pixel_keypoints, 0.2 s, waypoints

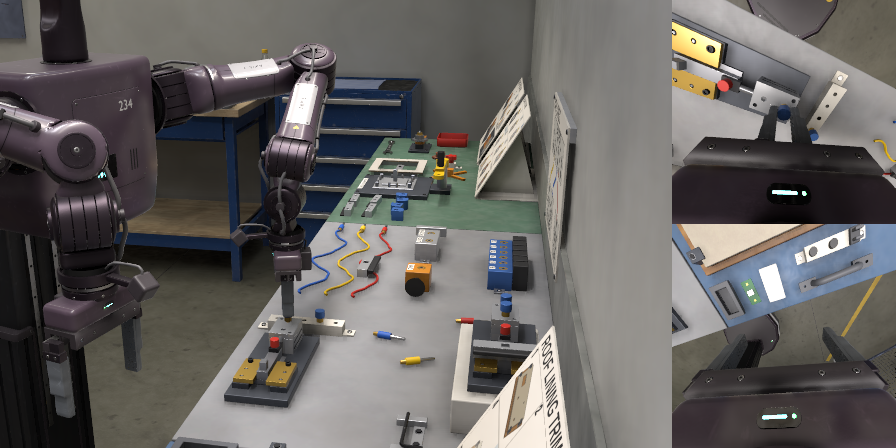R -287 193 972, 0 95 31, -43 28 -86, 110. L -90 155 1490, 0 95 31, -11 -31 94, 18. Base. Camera 694, -1 -95 -31

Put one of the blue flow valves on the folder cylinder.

R256599500 L450533500451615505453632495 B500500500
